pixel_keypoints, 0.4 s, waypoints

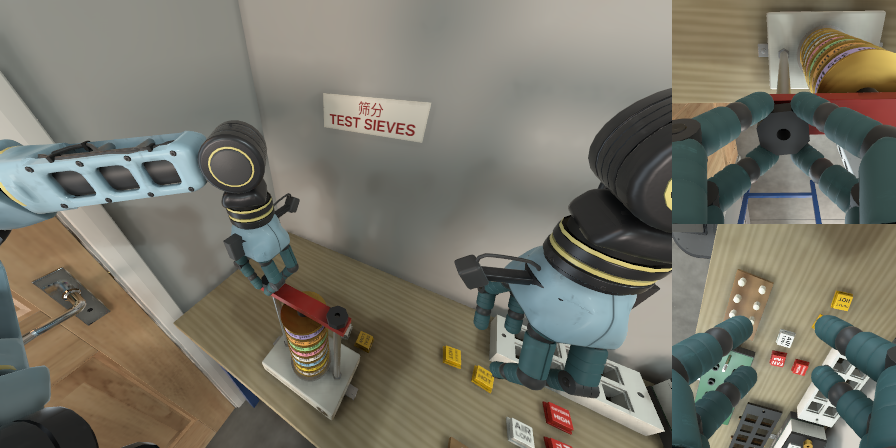R 197 138 257, 1 79 61, 15 -60 78, 37, tips 19 -26 131, 19 26 131, -19 26 131, -19 -26 131. L -115 96 395, 0 79 61, 85 32 -41, 10, tips 19 12 130, 19 -14 130, -19 -11 130, -19 12 130. Base. Camera 601, 0 -79 -61

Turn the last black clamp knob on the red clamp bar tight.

R737577500t500500500i500501500m500500500r500499500 L419498500432586495435572504t500495498i500511496m500509497r500490497 B500500500
